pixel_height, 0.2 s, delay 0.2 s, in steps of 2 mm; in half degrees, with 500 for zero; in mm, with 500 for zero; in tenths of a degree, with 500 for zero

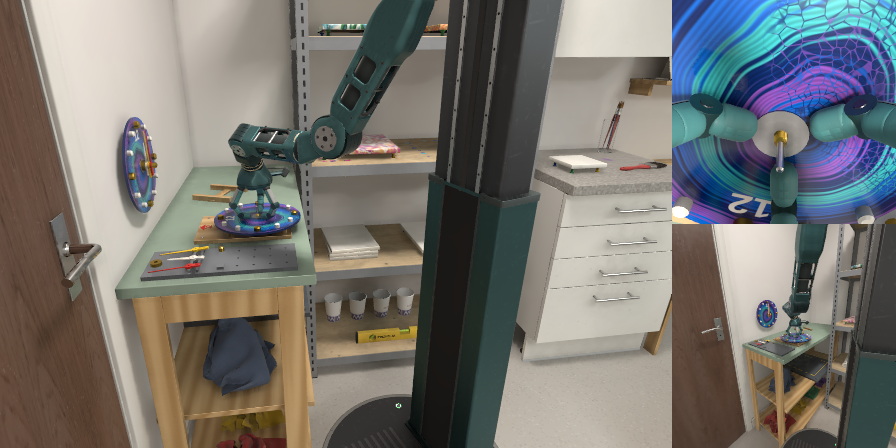R -222 436 1127, 0 100 0, -3 0 -100, 37, tips 0 -27 136, 23 13 136, -23 13 136. Base. Camera 1330, 0 38 93, 100 0 0

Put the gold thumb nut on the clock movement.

R256210457500499500501i500500500m500500500
